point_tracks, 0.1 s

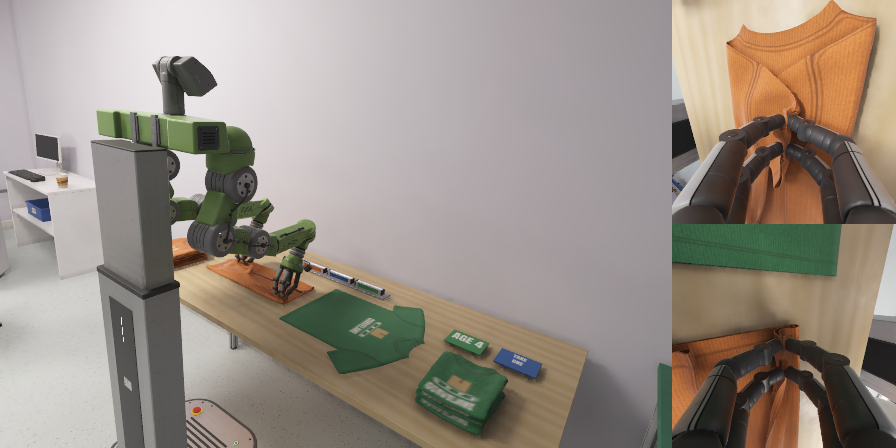R -207 262 1529, -35 93 -12, -51 -29 -81, 0, tips 18 -9 146, 18 8 148, -18 7 147, -18 -8 146. L -414 161 1782, -35 93 -10, 52 28 81, 0, tips 19 10 146, 18 -7 147, -18 -7 147, -18 9 146. Base. Camera 733, 6 -96 -29
0: (292.2, 262.1, 1.543)
1: (282.4, 292.1, 1.537)
2: (279.1, 291.3, 1.521)
3: (0.018, -0.009, 0.146)
4: (0.018, 0.008, 0.148)
5: (-0.018, 0.007, 0.147)
6: (-0.018, -0.008, 0.146)
10: (252.0, 234.0, 1.795)
11: (243.6, 259.7, 1.790)
12: (240.4, 258.7, 1.774)
13: (0.019, 0.010, 0.146)
14: (0.018, -0.007, 0.147)
15: (-0.018, -0.007, 0.147)
16: (-0.018, 0.009, 0.146)
base: (0.000, 0.000, 0.000)

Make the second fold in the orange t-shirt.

0: (292.7, 261.7, 1.544)
1: (285.6, 292.1, 1.552)
2: (278.2, 290.7, 1.516)
3: (0.018, -0.025, 0.146)
4: (0.018, 0.024, 0.147)
5: (-0.018, 0.024, 0.146)
6: (-0.018, -0.024, 0.146)
10: (253.5, 234.1, 1.802)
11: (247.7, 260.3, 1.810)
12: (240.5, 258.4, 1.774)
13: (0.019, 0.025, 0.146)
14: (0.018, -0.024, 0.146)
15: (-0.018, -0.024, 0.146)
16: (-0.018, 0.025, 0.146)
